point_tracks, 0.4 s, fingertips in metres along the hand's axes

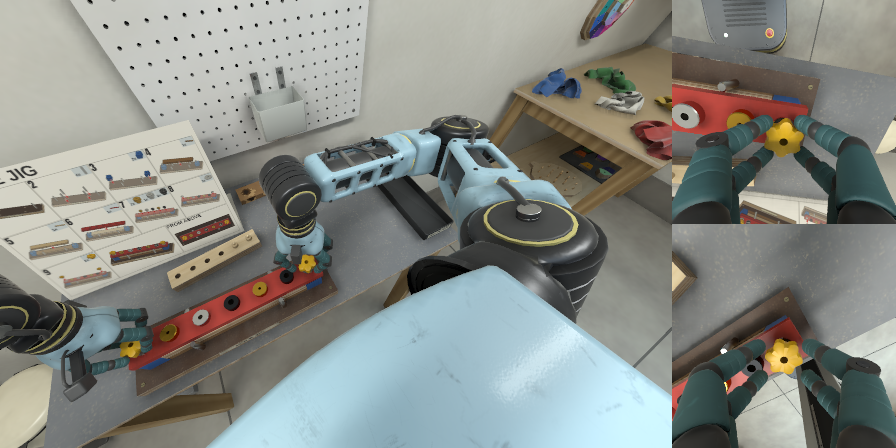R -64 76 505, -1 57 82, 100 4 -2, 35, tips 18 -26 131, 19 26 131, -19 26 131, -19 -26 131. L -364 214 422, 0 57 82, -79 50 -35, 20, tips 19 17 130, 19 -19 131, -19 -19 130, -19 18 130. Base. Camera 577, 0 -57 -82
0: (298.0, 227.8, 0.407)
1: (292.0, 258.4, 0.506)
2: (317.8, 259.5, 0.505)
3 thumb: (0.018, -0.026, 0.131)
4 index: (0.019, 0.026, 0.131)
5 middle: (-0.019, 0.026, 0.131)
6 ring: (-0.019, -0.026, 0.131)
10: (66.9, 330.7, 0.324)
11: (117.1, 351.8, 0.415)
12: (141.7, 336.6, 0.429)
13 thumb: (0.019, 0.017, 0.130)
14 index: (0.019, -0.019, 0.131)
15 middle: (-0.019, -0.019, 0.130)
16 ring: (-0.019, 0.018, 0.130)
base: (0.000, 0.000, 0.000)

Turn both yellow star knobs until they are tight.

0: (298.6, 230.9, 0.414)
1: (292.3, 260.4, 0.513)
2: (318.0, 261.5, 0.512)
10: (66.9, 330.6, 0.324)
11: (121.5, 348.8, 0.418)
12: (137.2, 339.2, 0.427)
13 thumb: (0.019, 0.010, 0.127)
14 index: (0.020, -0.003, 0.125)
15 middle: (-0.018, -0.003, 0.124)
16 ring: (-0.018, 0.004, 0.125)
